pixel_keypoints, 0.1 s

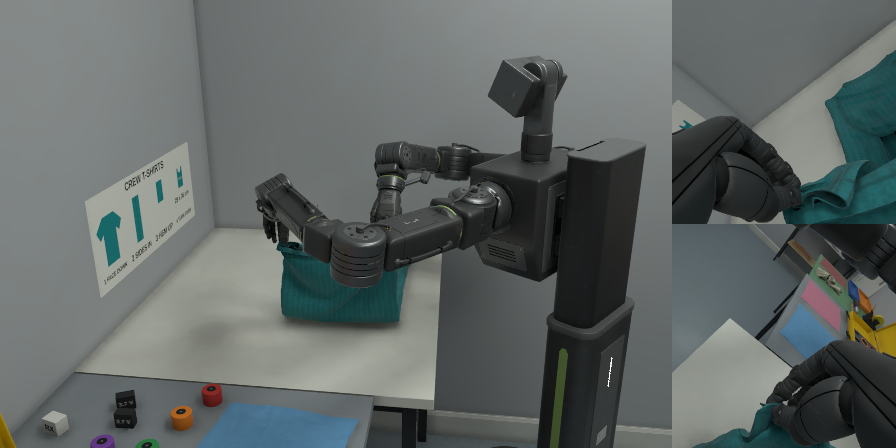R 129 40 1502, 3 94 34, -24 34 -91, 0, tips 12 42 101, 19 49 106, 3 45 104, -11 41 102, -23 42 92. L -121 36 1533, 1 85 52, 9 52 -85, 0, tips 12 -36 104, 17 -45 105, 4 -45 106, -11 -39 102, -23 -40 92. Base. Camera 775, -3 -94 -34

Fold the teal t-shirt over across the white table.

R555451496555523497554528496t504522486i497479490m501493497r500500500l500500500 L445456495447526495447520495t505469481i500518491m500510495r500499500l500500500 B500500495
